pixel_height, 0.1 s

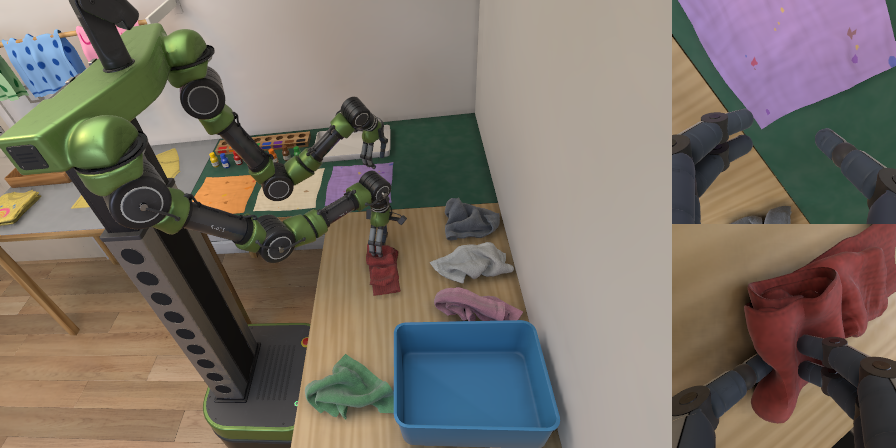R -37 1040 1009, -17 89 -42, -33 -45 -83, 17, tips 0 -16 145, 12 19 146, -12 18 146. L -10 911 1335, 0 100 0, 64 0 77, 49, tips 0 34 145, 12 -32 147, -12 -33 147. Base. Camera 1062, -11 66 74, 99 17 0

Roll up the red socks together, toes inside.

R377248023503499499496t500500500i500497499m500498499 L375158151500500500501t500500500i500500500m500501500 B500500500
